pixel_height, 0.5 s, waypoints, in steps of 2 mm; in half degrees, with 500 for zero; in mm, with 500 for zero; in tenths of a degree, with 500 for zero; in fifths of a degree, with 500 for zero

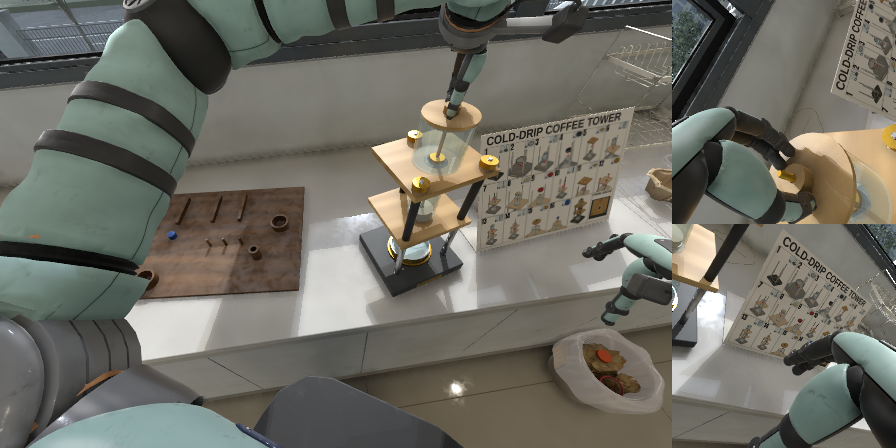R 341 330 159, 0 100 0, 38 0 93, 81, tips 13 -10 103, 18 89 104, 3 90 105. L 169 192 387, -2 100 1, -37 0 -93, 33, tips 13 -18 104, 20 -66 105, 6 -62 105. Base. Head 22 45. Camera 1383, -3 77 64, 100 4 0

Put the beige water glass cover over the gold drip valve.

R600282527500500500500t500500500i500500500 L454083610500498500506t499505501i500503500m500498501 B500500500
